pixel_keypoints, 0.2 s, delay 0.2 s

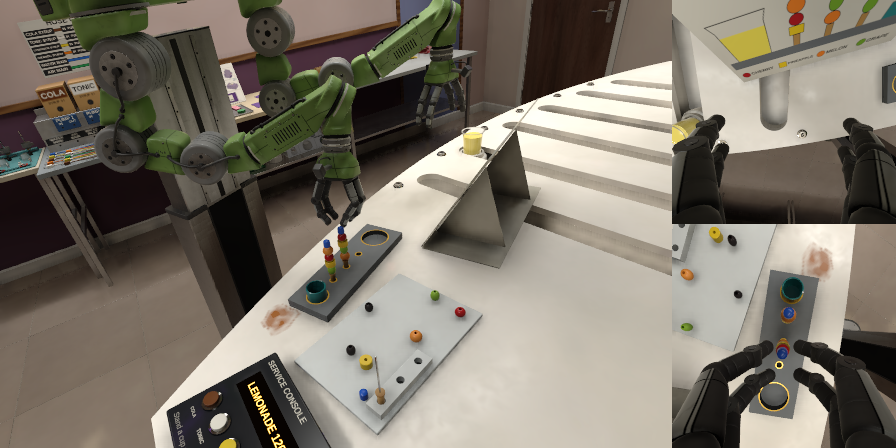R 7 -15 859, 4 94 34, -90 -12 41, 22, tips 19 -19 147, 18 19 146, -18 19 147, -18 -18 146. L 304 -317 1102, 14 84 52, -78 42 -47, 126, tips 18 74 147, 18 -74 147, -18 -74 147, -18 74 147. Base. Camera 595, -14 -84 -52

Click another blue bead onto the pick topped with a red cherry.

R497412484510486511497484507t500500500i500500500m500500500r500500500 L604270500587346500619325500 B500500500
